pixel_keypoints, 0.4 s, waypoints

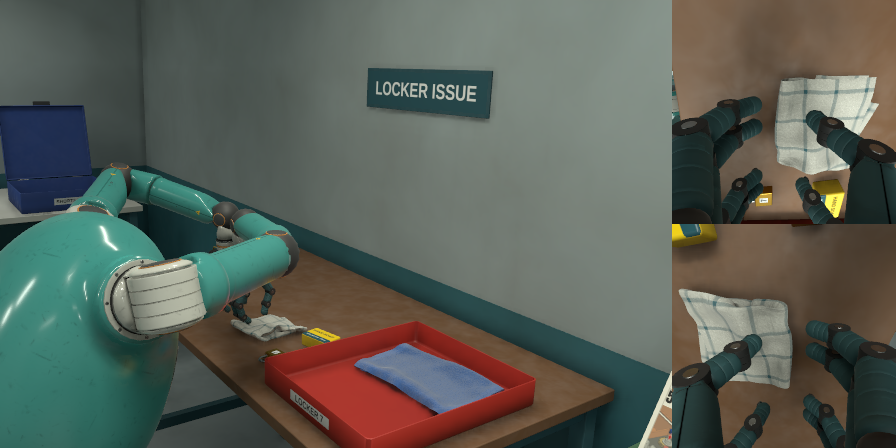R -203 222 1644, 5 95 30, -74 24 -63, 40, tips 0 -29 146, 12 28 147, -12 28 147. L -265 203 1713, 5 95 30, 74 -23 63, 40, tips 0 29 146, 12 -28 147, -12 -28 147. Base. Camera 1472, 3 -97 -23

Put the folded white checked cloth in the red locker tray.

R415596508427656506410667510t500500500i500500500m500500500 L395580509407640507391649510t500500500i500500500m500500500 B500500500
